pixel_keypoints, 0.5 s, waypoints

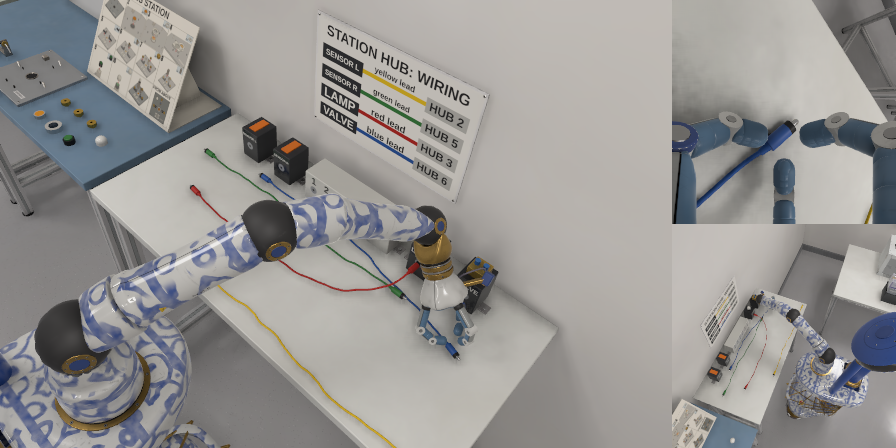R 239 234 1086, 27 93 27, -49 37 -79, 29, tips 0 -23 132, 20 11 132, -20 12 133. Base. Camera 970, 6 -68 -73

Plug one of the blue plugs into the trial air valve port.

R603601500621670501611693497t500500499i500500500m500500500 B500500500
